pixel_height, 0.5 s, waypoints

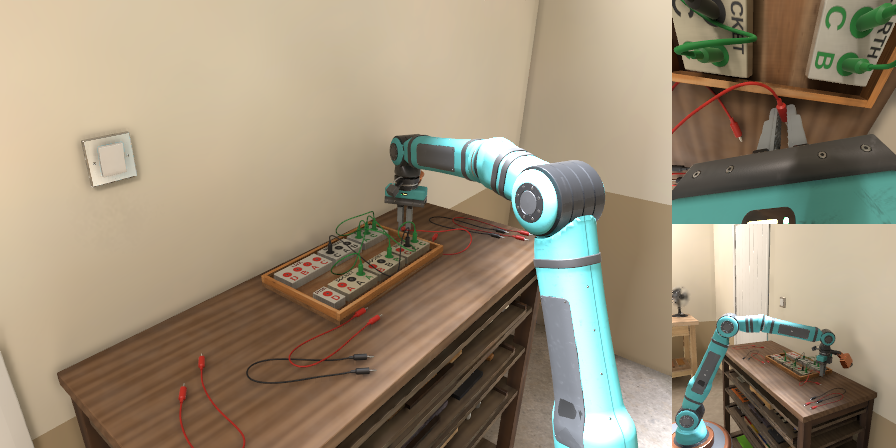R 189 598 1310, -1 100 -4, -94 0 35, 10. Base. Camera 632, -1 41 91, 100 1 0

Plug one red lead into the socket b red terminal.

R403223043500500500490 B500500500
